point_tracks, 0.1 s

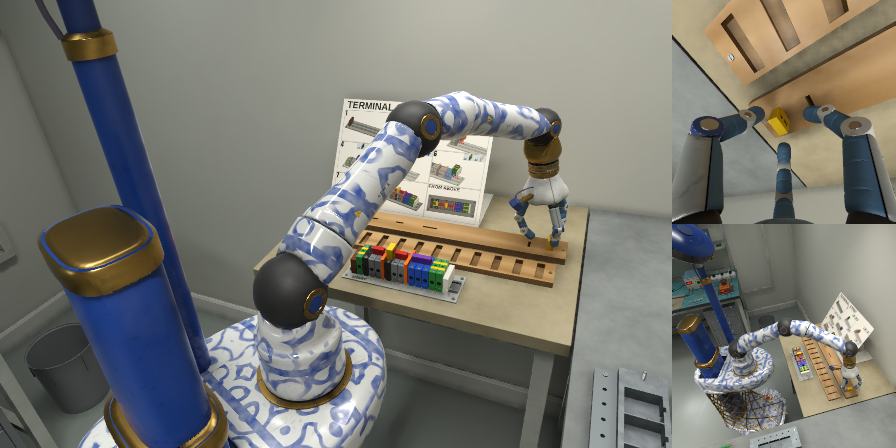R 472 22 1098, 24 86 44, -4 -45 89, 52, tips 0 -34 147, 29 17 147, -30 17 146. Base. Camera 675, -9 -85 -51
0: (543.6, 184.3, 1.045)
1: (553.3, 240.3, 1.066)
2: (539.8, 225.4, 1.130)
3: (0.000, -0.034, 0.147)
4: (0.029, 0.017, 0.147)
5: (-0.030, 0.017, 0.146)
base: (0.000, 0.000, 0.000)

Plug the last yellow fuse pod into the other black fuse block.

0: (542.2, 188.7, 1.051)
1: (550.3, 241.8, 1.081)
2: (541.1, 231.7, 1.125)
3: (0.000, -0.021, 0.147)
4: (0.018, 0.011, 0.147)
5: (-0.019, 0.011, 0.146)
